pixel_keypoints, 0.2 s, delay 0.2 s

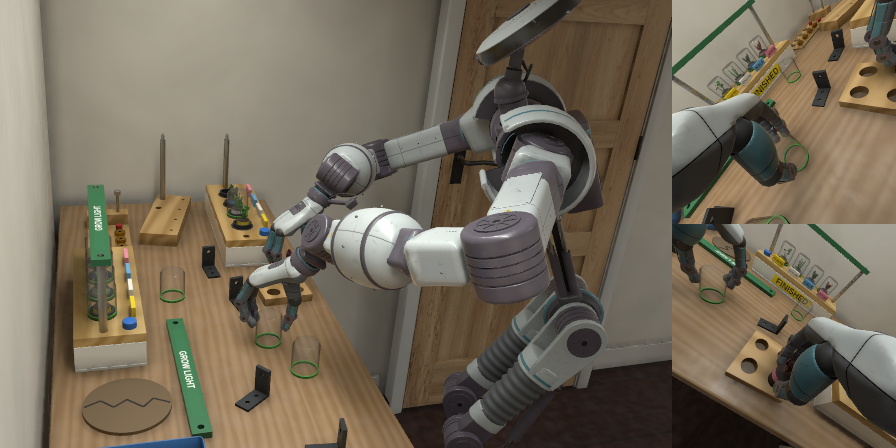R -114 99 1807, -9 92 38, -92 7 -39, 27, tips 22 34 153, 33 81 154, 9 81 154. L -142 206 1561, -9 92 39, 97 17 -18, 50, tips 22 -23 153, 33 -94 154, 9 -93 154. Base. Camera 1732, 9 -91 -39

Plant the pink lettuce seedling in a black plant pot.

R457488499459554497448556501t500503500i500498500m500499500 L437567500446645501421637499t501491499i499506499m500504499 B500500500
